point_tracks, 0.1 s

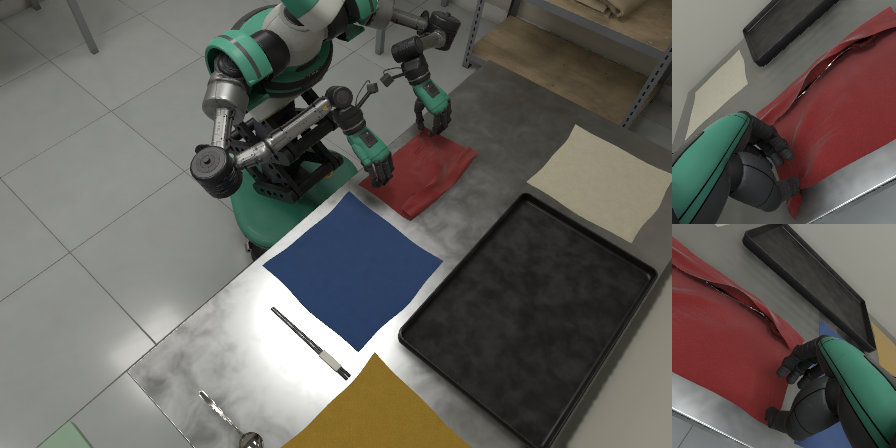R 100 -131 1308, 3 60 80, 74 53 -42, 37, tips 15 21 124, 21 73 125, 4 73 126, -13 74 122, -28 76 109. L 250 -261 1413, 2 59 80, -73 -55 42, 19, tips 15 -29 124, 21 -63 125, 4 -63 125, -12 -64 122, -28 -66 109. Base. Camera 1042, 0 -57 -82
0: (375.7, 136.9, 1.212)
1: (365.7, 166.1, 1.320)
2: (383.1, 177.0, 1.296)
3: (0.015, 0.021, 0.124)
4: (0.021, 0.073, 0.125)
5: (0.004, 0.073, 0.126)
6: (-0.013, 0.074, 0.122)
7: (-0.028, 0.076, 0.109)
10: (432.0, 93.0, 1.317)
11: (420.4, 124.6, 1.422)
12: (432.0, 131.3, 1.405)
13: (0.015, -0.029, 0.124)
14: (0.021, -0.063, 0.125)
15: (0.004, -0.063, 0.125)
16: (-0.012, -0.064, 0.122)
17: (-0.028, -0.066, 0.109)
base: (0.000, 0.000, 0.000)

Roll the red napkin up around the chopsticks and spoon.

0: (375.5, 134.6, 1.210)
1: (365.1, 163.9, 1.319)
2: (384.2, 175.7, 1.291)
3: (0.015, 0.018, 0.124)
4: (0.021, 0.076, 0.125)
5: (0.004, 0.076, 0.126)
6: (-0.013, 0.076, 0.122)
7: (-0.028, 0.079, 0.109)
10: (431.4, 89.8, 1.309)
11: (419.3, 121.5, 1.415)
12: (433.1, 129.3, 1.395)
13: (0.015, -0.024, 0.124)
14: (0.021, -0.069, 0.125)
15: (0.004, -0.069, 0.125)
16: (-0.013, -0.070, 0.122)
17: (-0.028, -0.072, 0.109)
